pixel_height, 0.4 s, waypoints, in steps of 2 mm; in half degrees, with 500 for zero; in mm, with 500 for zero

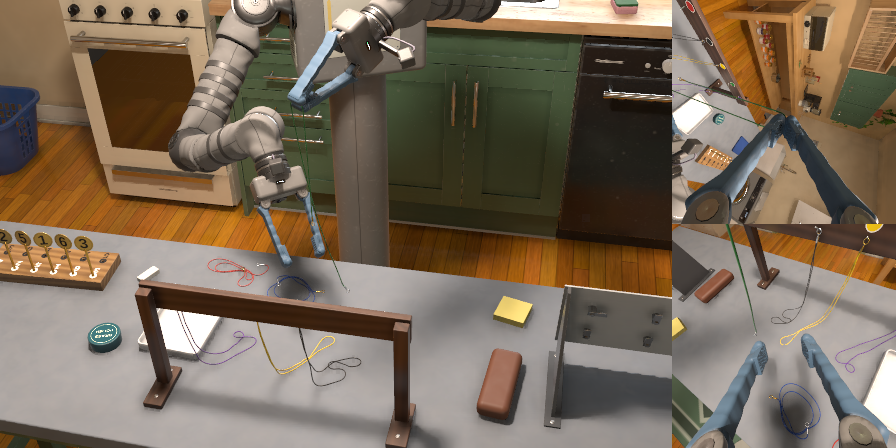R -116 981 1226, 29 70 -66, -91 0 -41, 50. L -90 629 1175, -69 41 -60, -30 -91 -27, 0. Camera 1965, -3 60 80, 100 5 0

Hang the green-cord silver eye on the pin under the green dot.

R306255490500500500500 L299099668
